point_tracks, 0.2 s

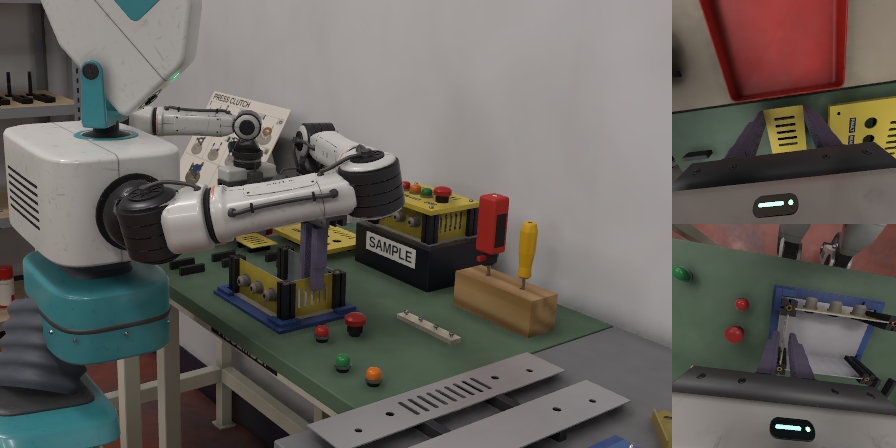R -43 104 1550, -4 96 27, -59 -24 77, 17. L -207 27 1984, -4 96 27, 80 -13 58, 69. Base. Camera 598, 3 -96 -27
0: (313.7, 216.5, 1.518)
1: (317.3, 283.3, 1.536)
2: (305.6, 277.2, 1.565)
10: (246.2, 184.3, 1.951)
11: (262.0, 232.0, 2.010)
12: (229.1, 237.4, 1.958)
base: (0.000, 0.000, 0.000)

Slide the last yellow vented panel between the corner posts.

0: (313.0, 201.1, 1.511)
1: (316.4, 268.4, 1.529)
2: (305.0, 262.5, 1.558)
10: (247.4, 174.1, 1.941)
11: (260.2, 223.5, 1.993)
12: (230.9, 227.0, 1.946)
